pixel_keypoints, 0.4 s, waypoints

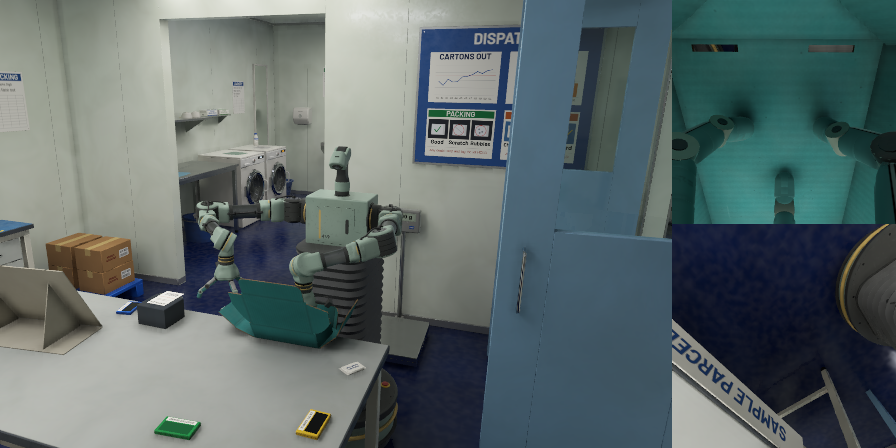R -420 293 1939, -1 97 26, 100 0 6, 142, tips 0 -109 127, 94 54 130, -94 54 130. L -111 367 1709, -2 97 26, 22 26 -94, 56, tips 0 35 147, 31 -18 146, -32 -18 146. Base. Camera 1619, 1 -97 -26

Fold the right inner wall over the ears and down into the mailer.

R397549476376596470419591483t500500500i502501499m499501499 L467613502469670499465652505t500501500i507498502m489497502 B501500500
